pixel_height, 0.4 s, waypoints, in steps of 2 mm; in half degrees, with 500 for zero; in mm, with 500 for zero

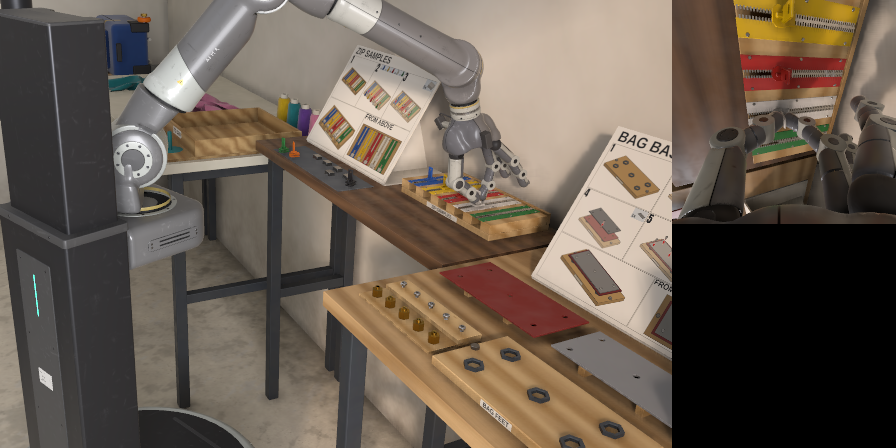R 318 490 1462, 27 95 14, 85 -30 43, 0, tips 0 -12 175, 30 95 176, 0 8 178, -30 95 177. Camera 1406, 2 37 93, 100 -5 0

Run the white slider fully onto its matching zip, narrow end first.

R477191458502501496512t500491500i500508496m500511499r500509496
